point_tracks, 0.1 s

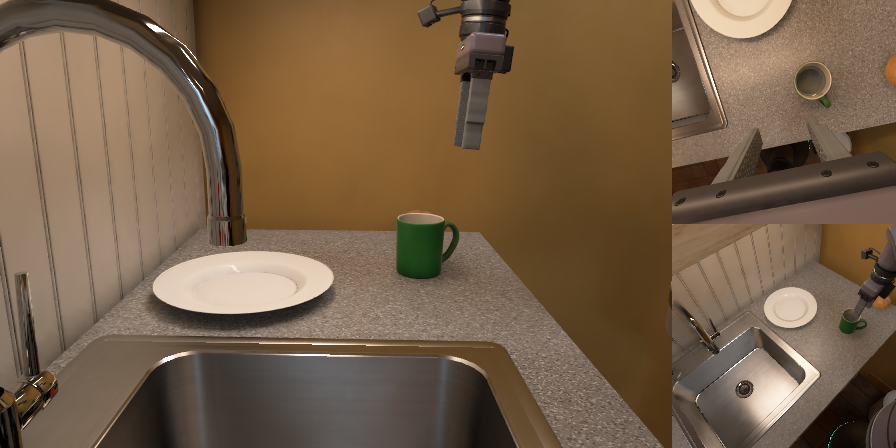R 194 -125 788, -10 98 20, 5 -19 98, 62. Camera 306, 0 -97 -25
0: (477.7, 54.8, 0.764)
1: (471.2, 140.0, 0.748)
2: (460.7, 137.8, 0.828)

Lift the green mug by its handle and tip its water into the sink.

0: (473.8, 78.4, 0.815)
1: (471.8, 159.2, 0.800)
2: (453.4, 154.1, 0.880)
